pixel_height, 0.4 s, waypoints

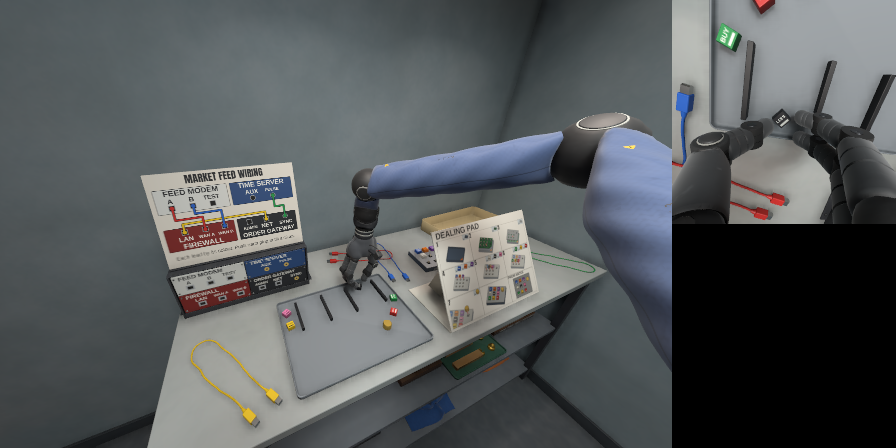R 79 546 620, -5 100 -3, -86 -6 -50, 25, tips 0 -25 176, 15 23 178, -15 23 178. Base. Camera 595, 0 46 89, 100 0 0

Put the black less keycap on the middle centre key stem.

R359277049502500495501t500500500i500499500m500500500 B500500500
